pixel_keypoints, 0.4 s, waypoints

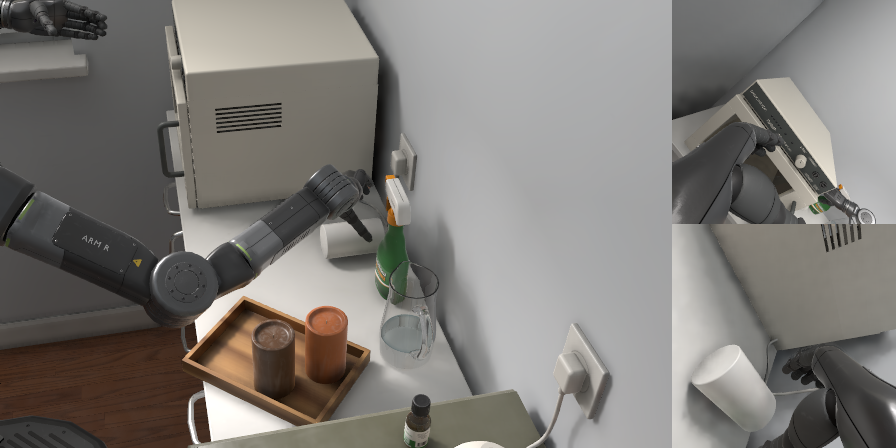R 46 -15 1508, 47 53 71, -22 -70 67, 88, tips 15 -5 124, 21 98 125, 4 98 125, -13 99 122, -28 97 106. L -507 -389 1554, 78 46 -42, -59 36 -72, 96, tips 15 12 123, 21 -106 124, 4 -106 125, -13 -107 122, -28 -104 102. Camera 1027, 3 -78 -62

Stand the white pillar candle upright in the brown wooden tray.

R497428511533509513519454509t500500500m500499500r500500500l500502499 L204171500217211500266195500
